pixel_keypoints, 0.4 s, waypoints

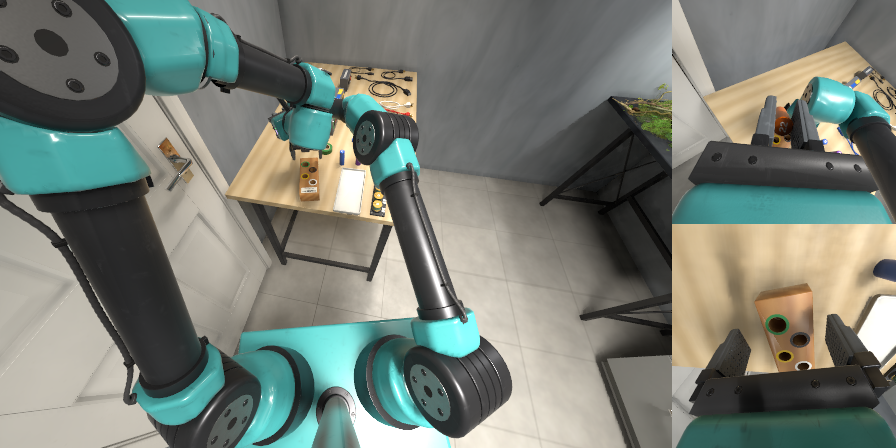R -115 -278 916, -1 46 89, 100 -6 4, 94. L -148 -293 633, -49 -47 73, 82 -54 20, 21. Camera 1488, 0 -55 -84

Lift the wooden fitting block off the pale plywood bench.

R467366524456402521485400521 L460350480446333471440338479
